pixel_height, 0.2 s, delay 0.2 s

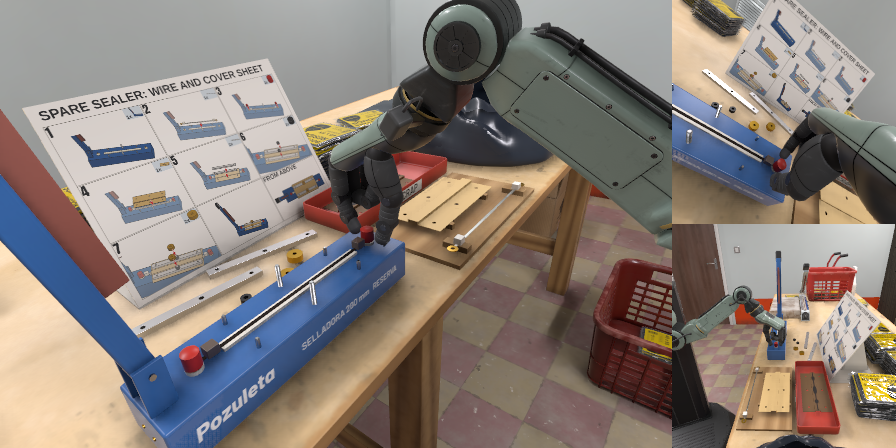R 19 267 477, 0 100 0, -70 0 72, 14, tips 19 32 149, 21 79 150, 8 53 90, -13 48 80. Base. Camera 352, -4 48 88, 100 9 0

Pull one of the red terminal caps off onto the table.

R367226085500500500489t500509500i500495500m500500500r500500500 B500500500
